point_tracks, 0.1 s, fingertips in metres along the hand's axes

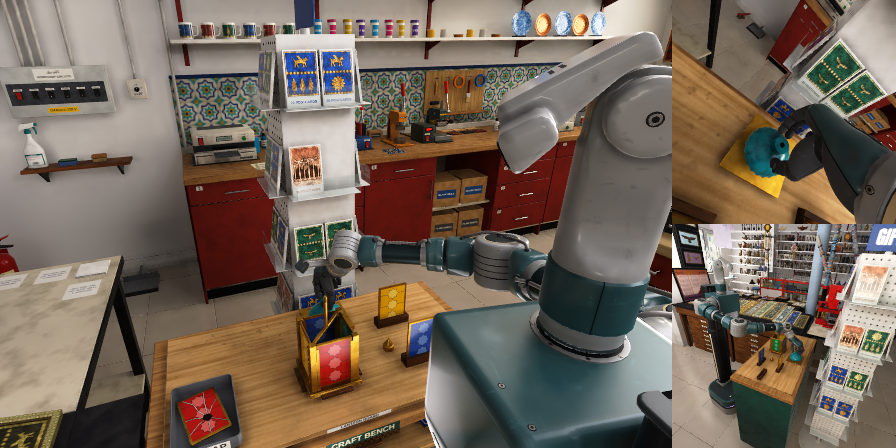R -27 202 1041, 2 92 40, -39 -36 85, 40, tips 15 19 124, 24 74 125, 6 74 125, -10 40 66, -21 39 60. Base. Camera 1482, -2 -92 -40
0: (323.3, 259.1, 0.993)
1: (329.0, 304.7, 1.016)
2: (320.7, 292.8, 1.067)
3 thumb: (0.015, 0.019, 0.124)
4 index: (0.024, 0.074, 0.125)
5 middle: (0.006, 0.074, 0.125)
6 ring: (-0.010, 0.040, 0.066)
7 little: (-0.021, 0.039, 0.060)
base: (0.000, 0.000, 0.000)

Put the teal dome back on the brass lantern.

0: (323.2, 259.0, 0.993)
1: (328.8, 304.4, 1.017)
2: (320.7, 292.8, 1.066)
3 thumb: (0.015, 0.022, 0.124)
4 index: (0.024, 0.072, 0.125)
5 middle: (0.006, 0.072, 0.125)
